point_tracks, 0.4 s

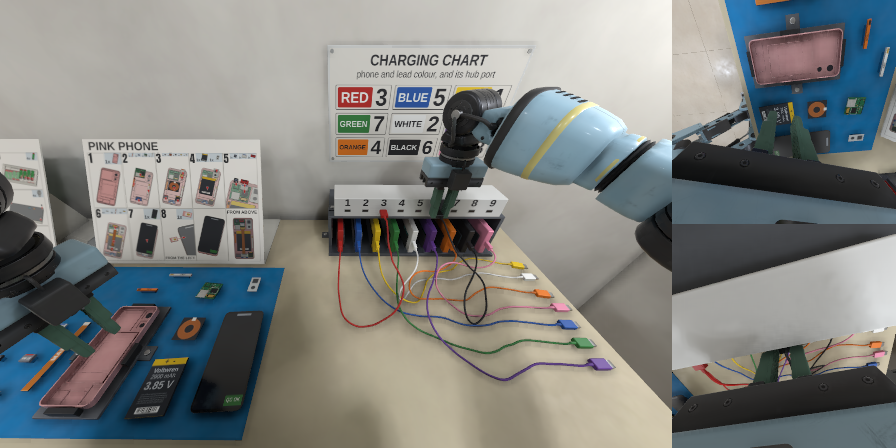R 238 -28 515, 0 81 59, 100 0 -1, 16. L -320 149 298, 0 80 60, 34 -57 75, 21. Base. Head 0 37. Camera 425, 0 -80 -60
0: (454.6, 159.9, 0.445)
1: (430.5, 210.7, 0.516)
2: (446.0, 210.7, 0.515)
10: (17.4, 275.5, 0.226)
11: (111.1, 321.1, 0.313)
12: (75.8, 350.0, 0.282)
base: (0.000, 0.000, 0.000)
head: (0.000, 0.650)

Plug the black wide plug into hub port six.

0: (454.3, 159.6, 0.446)
1: (427.5, 210.0, 0.518)
2: (448.2, 210.1, 0.518)
10: (18.7, 275.2, 0.226)
11: (111.7, 320.9, 0.314)
12: (76.6, 349.6, 0.283)
